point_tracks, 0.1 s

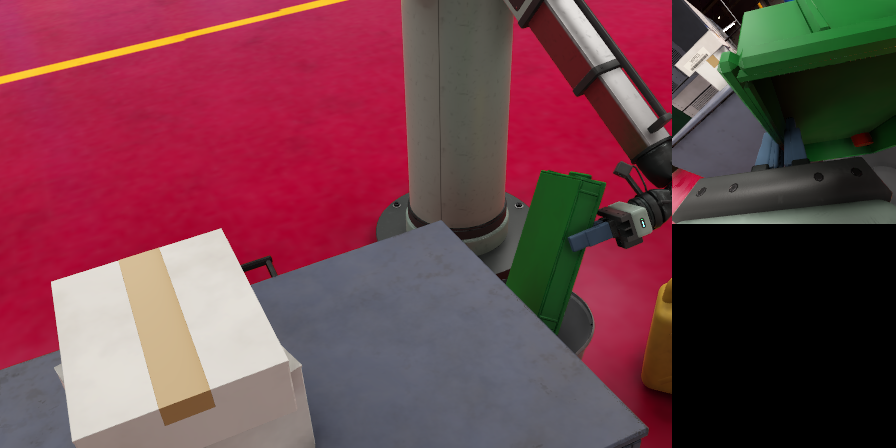R 431 31 1275, -93 38 -3, -9 -15 98, 9. Camera 1307, -10 -81 -58
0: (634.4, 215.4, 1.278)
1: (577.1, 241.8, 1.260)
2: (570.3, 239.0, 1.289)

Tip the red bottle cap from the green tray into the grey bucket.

0: (643.6, 229.0, 1.294)
1: (585.8, 247.1, 1.271)
2: (580.3, 244.7, 1.291)
